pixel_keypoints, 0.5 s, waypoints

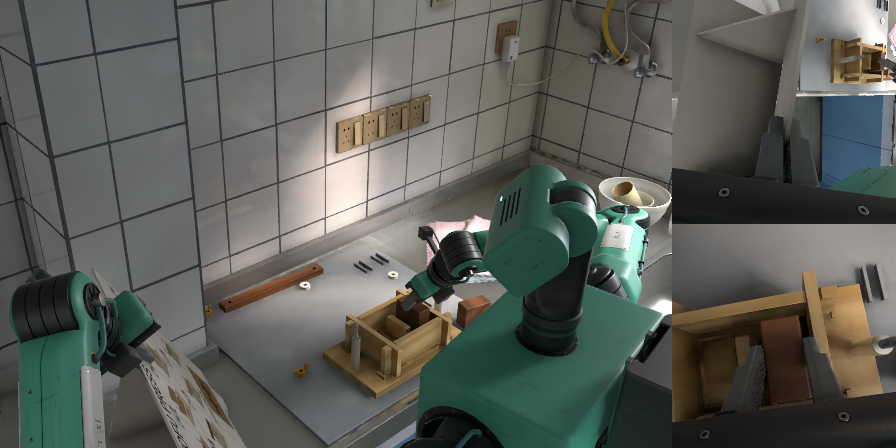R 169 168 1599, -36 53 77, 76 -30 57, 33. L -252 172 949, 18 40 90, 76 -63 13, 3. Base. Camera 1048, 1 -87 -49

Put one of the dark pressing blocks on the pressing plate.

R602579502573620508579615496 L262660499312689499300703500 B500500500
